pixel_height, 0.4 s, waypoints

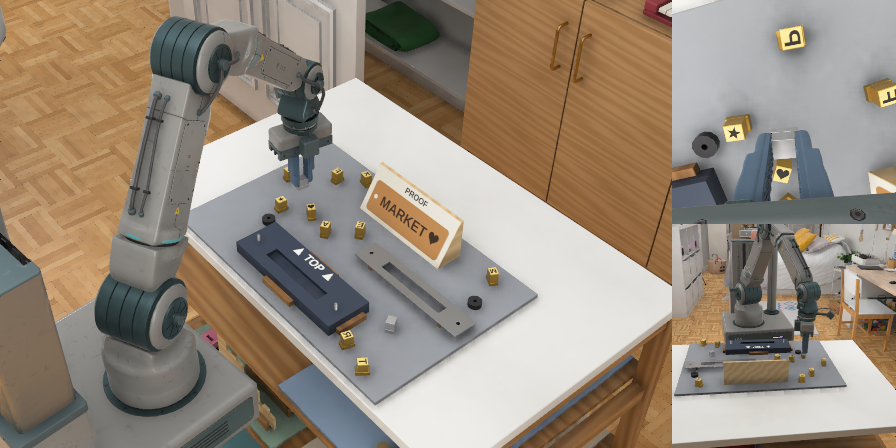R -64 1146 1442, 0 100 0, 87 0 50, 17. Camera 1218, 0 66 75, 100 0 0

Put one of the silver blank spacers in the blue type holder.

R284216075499488500483
